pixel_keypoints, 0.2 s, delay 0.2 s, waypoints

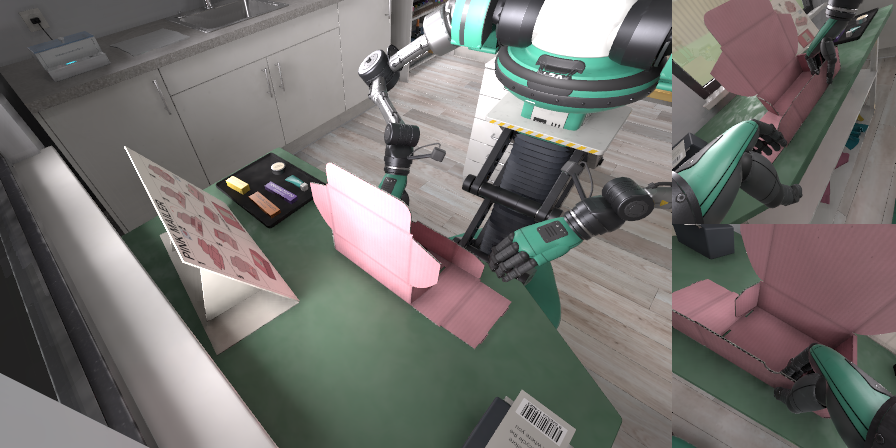R 162 9 848, 36 71 61, -64 66 -39, 0, tips 15 40 124, 20 52 124, 5 52 125, -12 51 121, -28 50 109. L 367 76 719, -4 60 80, 98 -13 14, 60, tips 15 -9 124, 21 -84 125, 4 -85 125, -13 -84 122, -28 -87 110. Base. Camera 643, -9 -70 -71

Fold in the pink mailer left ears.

R551453509568502510561513507t503528487i500487495m500492497r501498500l500500500 L670508499665556493630560505t500500500m499501500r500500500 B500500500
